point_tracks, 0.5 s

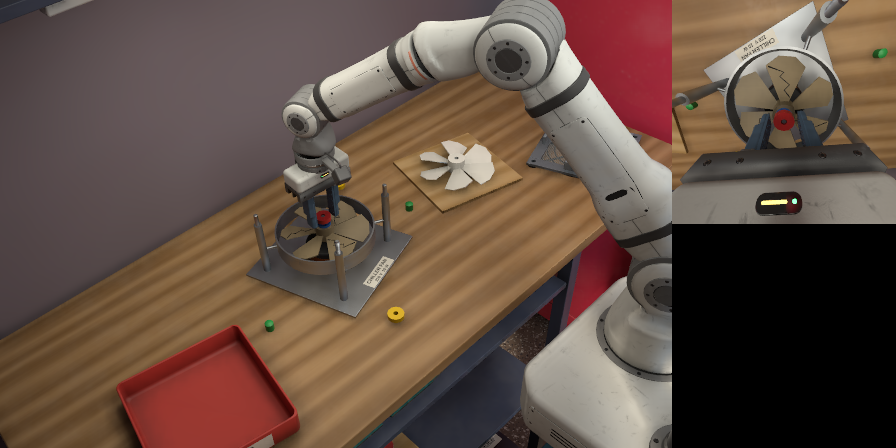R -24 -17 1272, 9 74 66, -79 46 -41, 38. Camera 941, -9 -74 -66
0: (314.7, 161.5, 1.192)
1: (334.4, 206.6, 1.284)
2: (309.3, 221.0, 1.260)

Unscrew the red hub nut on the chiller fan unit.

0: (314.9, 161.7, 1.192)
1: (336.2, 217.7, 1.261)
2: (308.3, 210.3, 1.283)
